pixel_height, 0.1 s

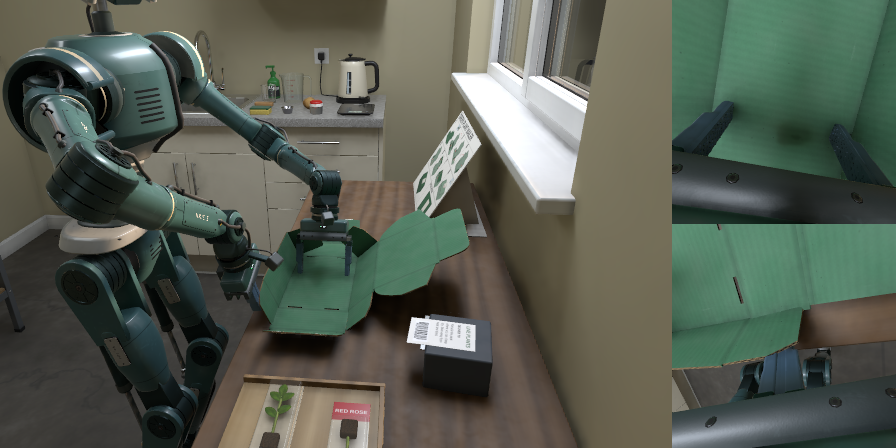R -174 574 877, 18 95 24, -11 26 -96, 0. L -40 601 1065, -4 95 -30, -99 0 13, 104. Base. Camera 618, -1 41 91, 100 2 0

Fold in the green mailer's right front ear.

R276302044504500505501 L322272007501500501501 B500500500
